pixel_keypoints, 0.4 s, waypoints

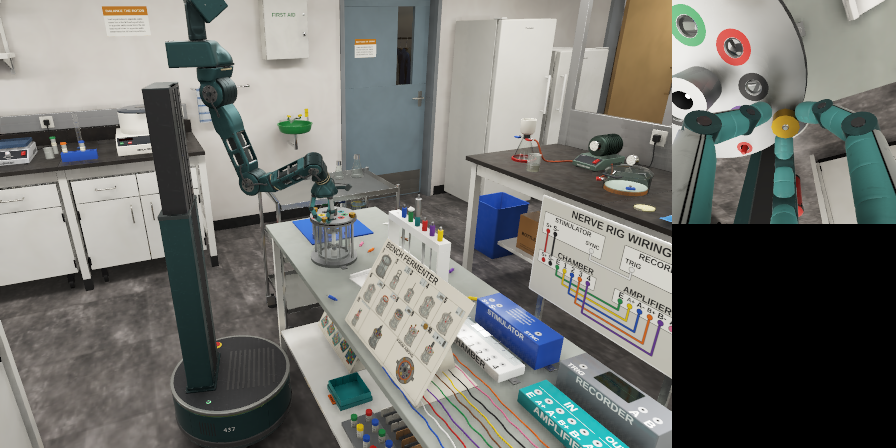R -41 -24 1809, 2 92 38, -47 35 -81, 26, tips 0 -22 152, 18 10 153, -18 11 153. Base. Camera 875, -2 -92 -38

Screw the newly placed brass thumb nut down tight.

R487445500490488495487490505t500513496i483490493m516490493 B500500500
